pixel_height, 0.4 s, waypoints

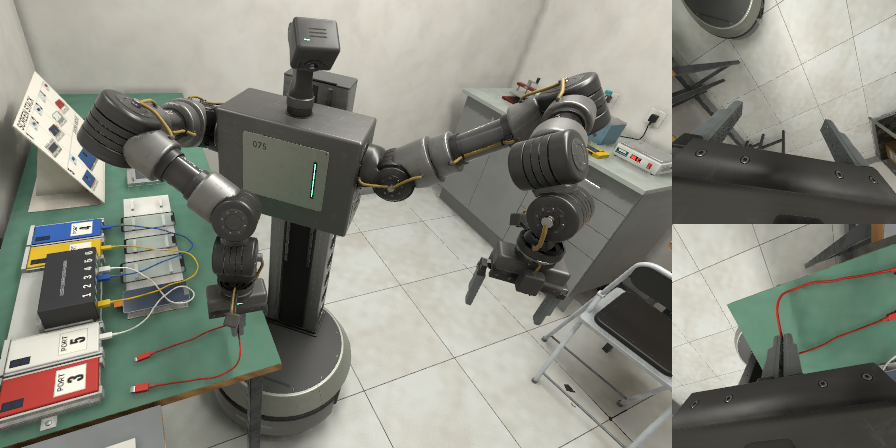R -114 695 523, 0 100 0, -94 0 -33, 2. L 370 492 466, 0 100 0, 96 0 -27, 110. Base. Camera 765, 8 60 80, 99 -14 0

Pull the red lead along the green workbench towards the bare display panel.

R255340017500500500498 L503306274 B500500500
